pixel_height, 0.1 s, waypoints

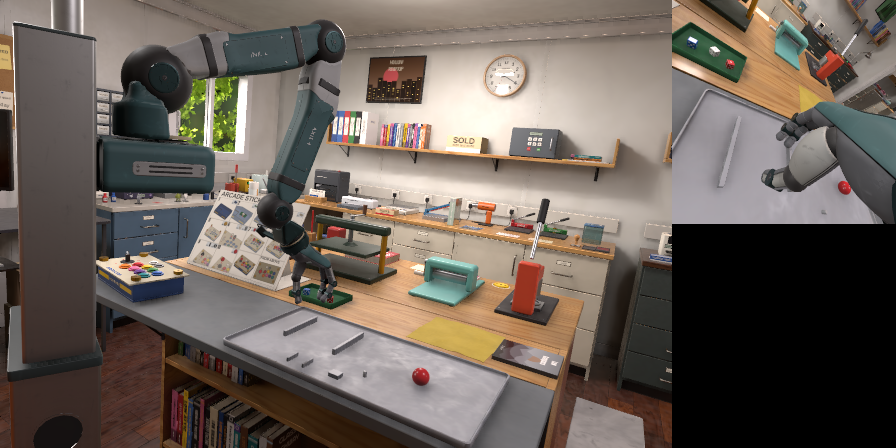R -29 344 998, -1 100 0, 85 1 52, 46, tips 15 16 124, 24 77 126, 6 77 125. Base. Camera 452, 1 16 99, 100 -9 0

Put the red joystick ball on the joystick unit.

R331303108499515499501t500500500i500500500m500500500 B500500500
